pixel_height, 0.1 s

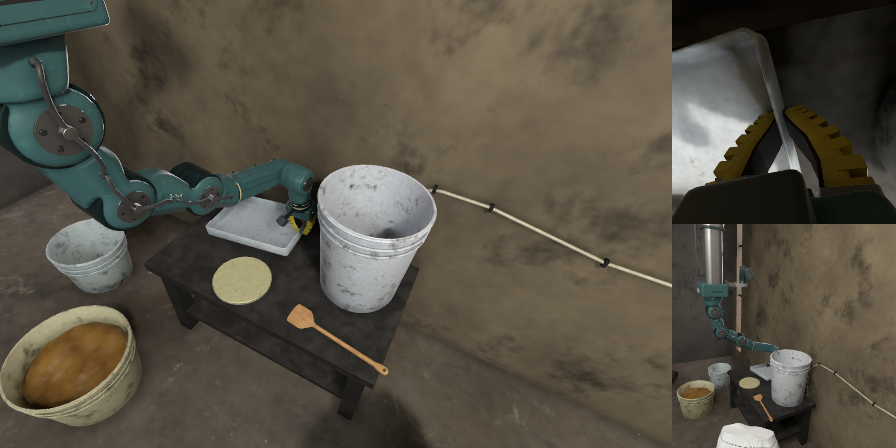R -31 775 781, 7 98 16, 94 -1 -35, 0. Base. Camera 829, 7 69 73, 99 -10 0

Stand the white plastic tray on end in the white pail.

R302217104497498495499 B500500500
